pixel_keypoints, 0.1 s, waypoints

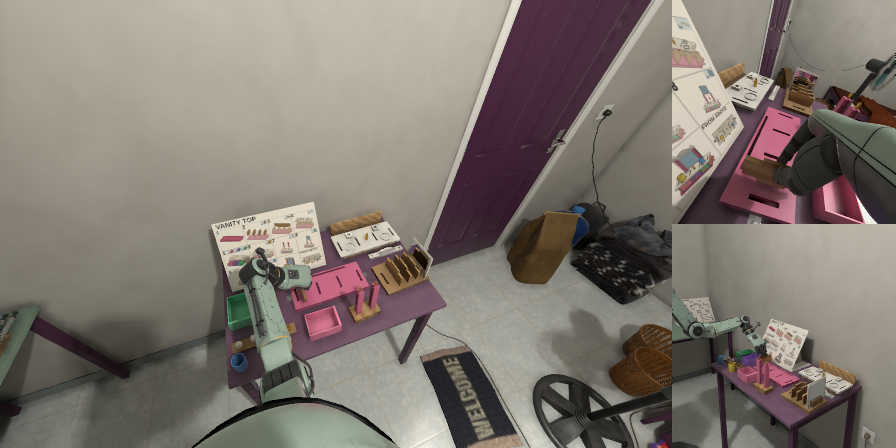R -138 226 991, -3 51 86, 98 -17 14, 0, tips 19 45 148, 22 67 150, 8 54 76, -14 51 68. Base. Head -23 43. Camera 955, 0 -73 -69

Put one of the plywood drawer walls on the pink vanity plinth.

R455571499455587498461586499t501509498i501491497m500500500r500499501 B500500500 E500505
